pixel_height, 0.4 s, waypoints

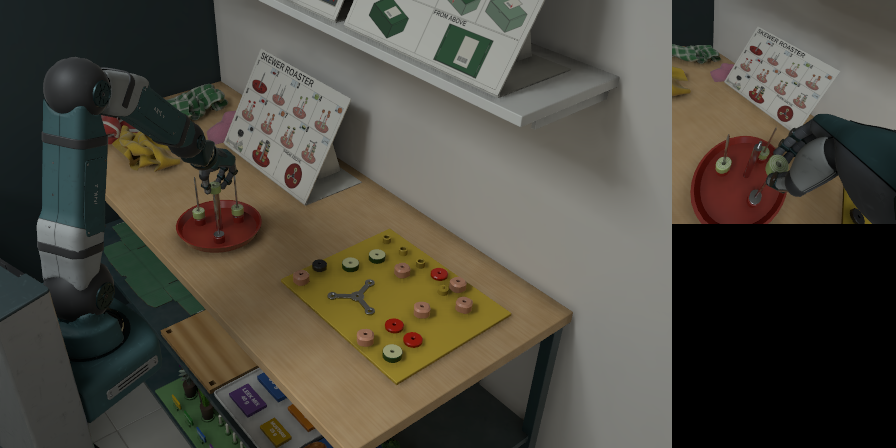R -282 913 1464, -22 96 20, 68 0 73, 22, tips 15 29 125, 24 66 126, 7 66 125. Base. Camera 1081, 0 57 82, 100 0 0

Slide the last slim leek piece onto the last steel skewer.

R215202119500500500485t501507499i499496499m500498500 B500500500
